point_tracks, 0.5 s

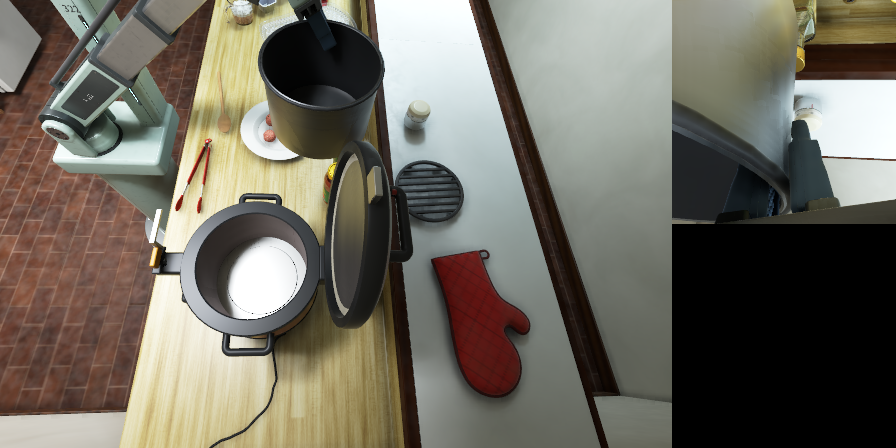R -18 -385 635, 44 45 77, -10 -83 54, 14. Camera 680, 8 -39 -92
0: (295.2, -24.0, 0.542)
1: (327.3, 42.2, 0.625)
2: (325.9, 34.1, 0.644)

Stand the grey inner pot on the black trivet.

0: (366.0, -14.6, 0.545)
1: (389.1, 46.4, 0.634)
2: (386.2, 41.7, 0.645)
